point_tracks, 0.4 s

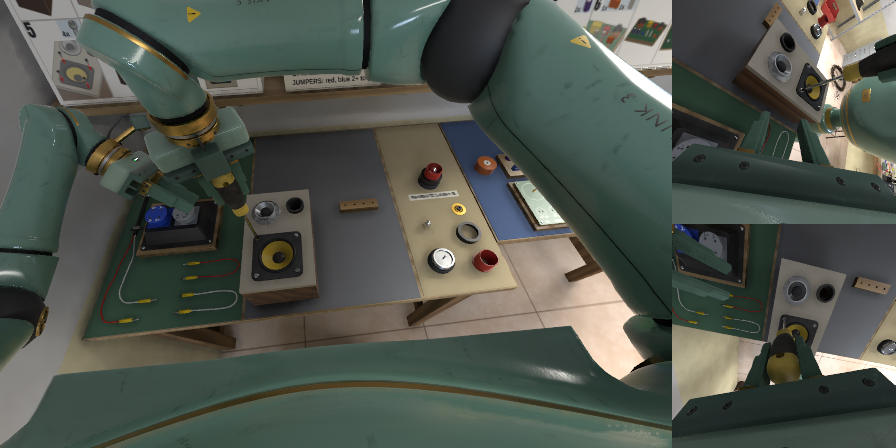R -171 -53 403, 0 51 86, 85 -45 27, 31. L -299 -45 504, 72 50 48, 27 43 -86, 40. Base. Head -5 59. Camera 597, 0 -51 -86
0: (193.1, 128.3, 0.300)
1: (213.8, 197.1, 0.397)
2: (244.3, 183.8, 0.410)
10: (119.9, 164.6, 0.447)
11: (183.4, 206.6, 0.478)
12: (190.6, 196.0, 0.529)
base: (0.000, 0.000, 0.000)
head: (-0.085, 1.036)

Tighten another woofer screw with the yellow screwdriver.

0: (196.9, 128.8, 0.301)
1: (226.4, 188.8, 0.406)
2: (237.5, 192.2, 0.402)
10: (120.0, 164.6, 0.446)
11: (183.6, 206.6, 0.478)
12: (190.7, 196.0, 0.529)
